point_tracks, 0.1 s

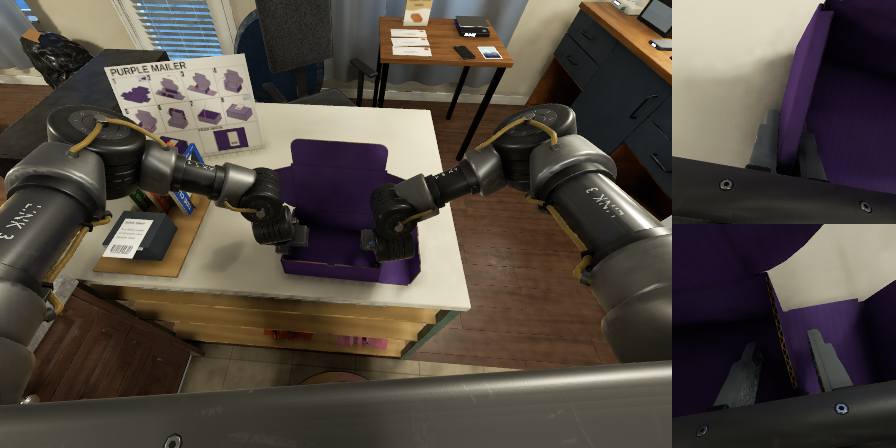R 119 41 761, 3 2 100, 100 4 -3, 44. L -122 50 767, 2 23 97, 100 6 -4, 11. Base. Camera 680, 0 -58 -82
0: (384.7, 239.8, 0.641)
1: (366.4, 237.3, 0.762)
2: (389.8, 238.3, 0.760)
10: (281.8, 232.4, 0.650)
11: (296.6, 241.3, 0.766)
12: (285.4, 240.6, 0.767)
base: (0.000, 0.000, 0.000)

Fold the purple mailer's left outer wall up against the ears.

0: (387.3, 234.1, 0.615)
1: (360.4, 231.0, 0.736)
2: (399.8, 232.7, 0.733)
10: (283.3, 235.4, 0.660)
11: (296.8, 242.2, 0.778)
12: (287.8, 241.6, 0.779)
